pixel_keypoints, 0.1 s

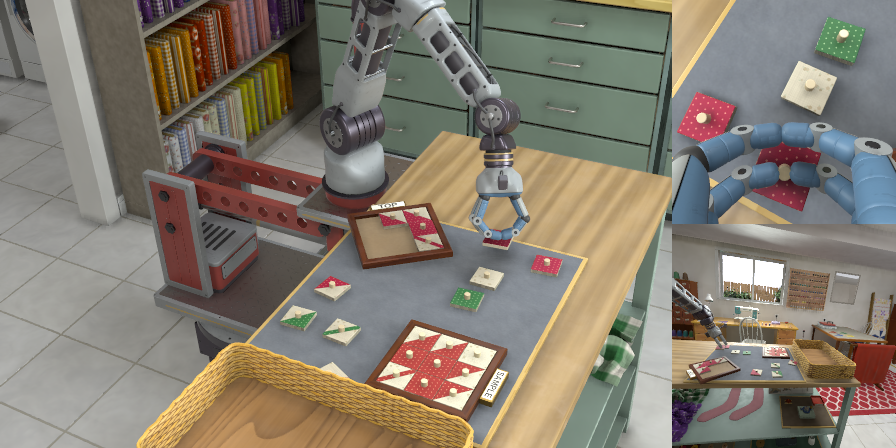R 336 32 1867, 4 99 11, -100 3 6, 0, tips 18 -7 130, 18 5 130, -18 12 131, -18 -12 131. Base. Camera 1154, -6 -83 -56

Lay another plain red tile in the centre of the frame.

R653427498661512499653515498t500502499i500497499m500497498r500502498 B500500500
